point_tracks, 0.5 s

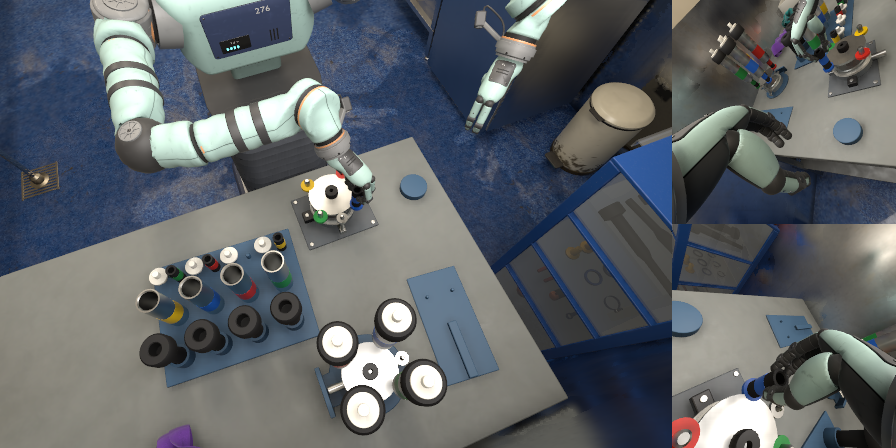R 43 -65 742, 2 42 91, 71 63 -31, 17, tips 13 22 105, 21 52 106, 5 51 106. L 277 -211 727, 2 42 91, 42 -82 38, 43, tips 13 -11 104, 20 -67 105, 5 -67 105. Base. Camera 1578, -2 -42 -91
0: (358.7, 155.5, 0.633)
1: (349.9, 185.1, 0.748)
2: (363.3, 196.1, 0.736)
3: (0.013, 0.022, 0.105)
4: (0.021, 0.052, 0.106)
5: (0.005, 0.051, 0.106)
10: (499.4, 65.9, 0.618)
11: (480.4, 103.9, 0.739)
12: (471.4, 127.0, 0.715)
13: (0.013, -0.011, 0.104)
14: (0.020, -0.067, 0.105)
15: (0.005, -0.067, 0.105)
base: (0.000, 0.000, 0.000)

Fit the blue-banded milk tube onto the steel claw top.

0: (351.1, 142.2, 0.621)
1: (339.5, 171.1, 0.739)
2: (361.0, 188.8, 0.720)
3: (0.013, 0.014, 0.104)
4: (0.021, 0.064, 0.105)
5: (0.005, 0.065, 0.105)
10: (499.4, 65.8, 0.618)
11: (480.4, 103.9, 0.738)
12: (471.4, 127.0, 0.714)
